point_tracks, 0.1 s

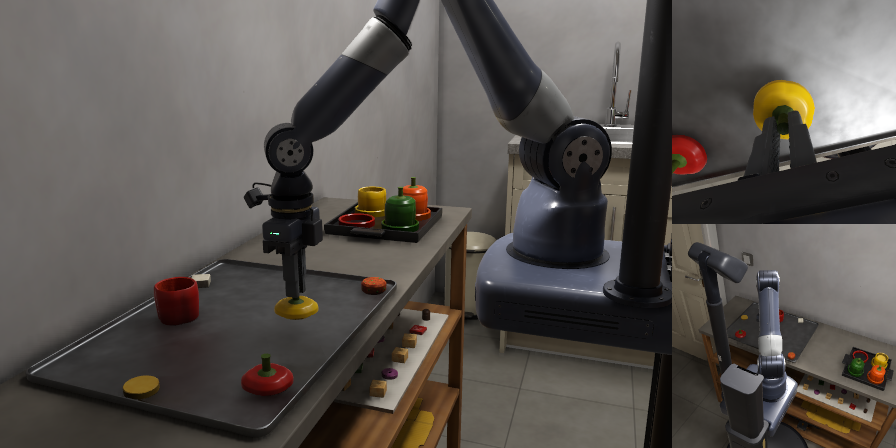R -65 101 1023, 3 96 28, 39 -27 88, 12. Base. Camera 461, -3 -96 -28
0: (290.7, 213.7, 0.989)
1: (290.1, 289.7, 1.009)
2: (299.0, 282.5, 1.037)
base: (0.000, 0.000, 0.000)

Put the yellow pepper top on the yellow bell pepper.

0: (297.3, 189.8, 1.019)
1: (297.1, 263.8, 1.040)
2: (304.7, 257.9, 1.066)
